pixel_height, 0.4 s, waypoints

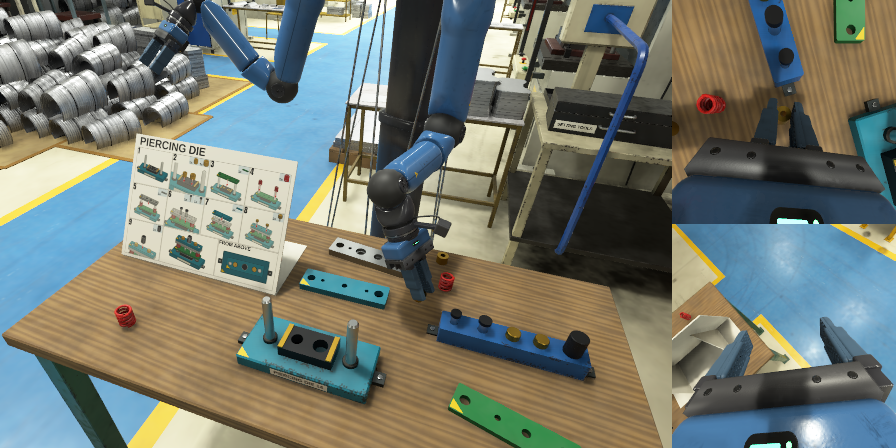R -507 284 1161, -58 69 -43, -60 0 80, 94. L 190 571 586, 37 87 -33, -70 3 -71, 21. Base. Camera 650, 1 57 82, 100 -3 0

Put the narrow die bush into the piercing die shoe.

R150063366 L370302088489557507479 B500500500
